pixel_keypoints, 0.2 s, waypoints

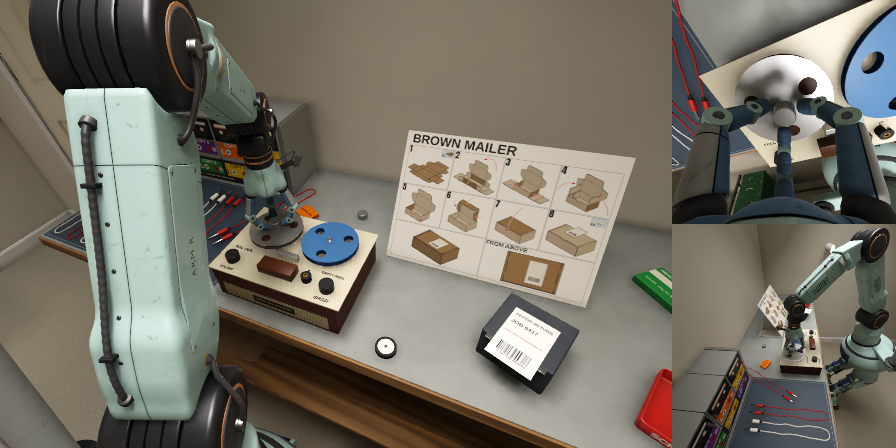R -142 -10 803, 8 76 64, 26 61 -75, 35, tips 0 -26 147, 22 12 146, -22 13 146. Base. Camera 1454, -8 -75 -65

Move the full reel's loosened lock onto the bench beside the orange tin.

R427426500436482497439502504t500506500i496498501m503498501 B500500500
